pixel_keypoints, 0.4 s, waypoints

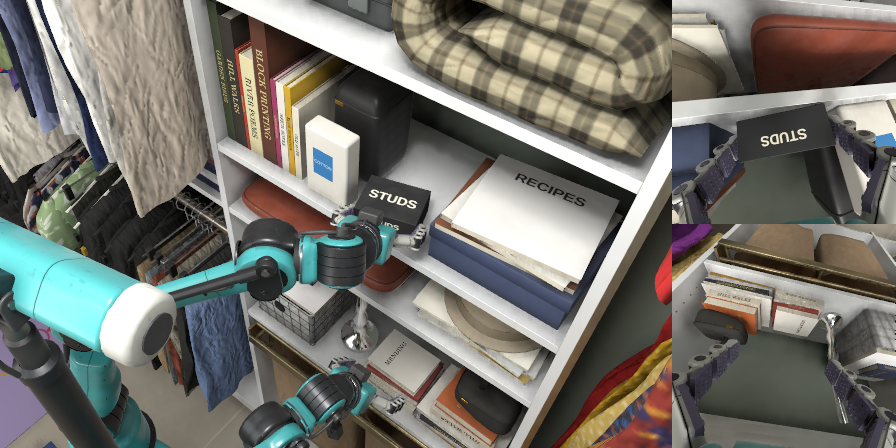R 82 322 1289, 42 11 90, -77 -48 42, 116. L 89 -7 1107, 32 -22 92, -93 -28 25, 113. Camera 1450, 0 -67 -74

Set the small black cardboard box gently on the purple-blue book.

R516744500 L479584422474531431544572424
